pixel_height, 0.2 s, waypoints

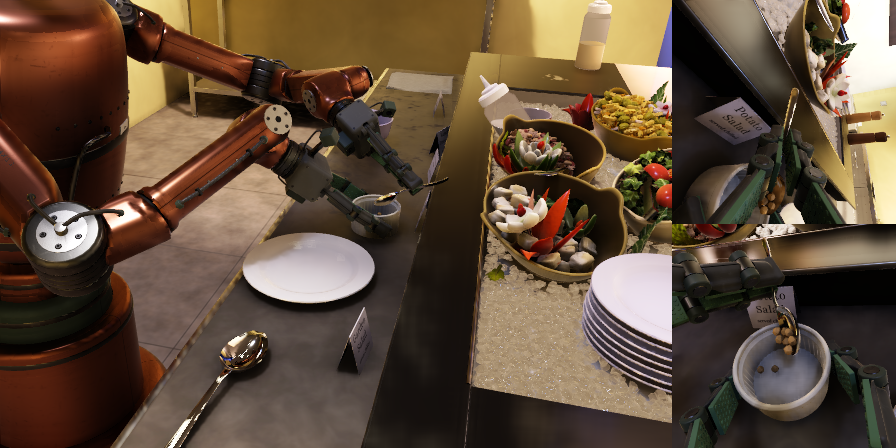R 85 529 1039, 81 58 10, 13 0 -99, 87. L 146 466 1049, 60 37 -71, -18 -80 -57, 6. Camera 555, 1 47 88, 100 -3 0

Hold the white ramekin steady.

R374214026501500500493 L409181086482500493494
